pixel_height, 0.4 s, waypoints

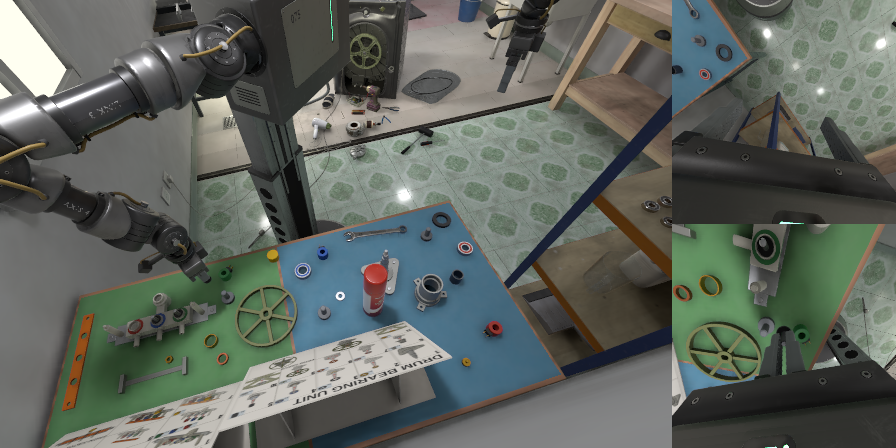R -413 737 377, 0 100 0, -68 0 73, 7. L 446 468 820, 0 100 0, 50 0 87, 110. Base. Camera 852, -5 81 59, 100 6 0

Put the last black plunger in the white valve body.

R149300109500496500493 L507076384500500500500 B500500500
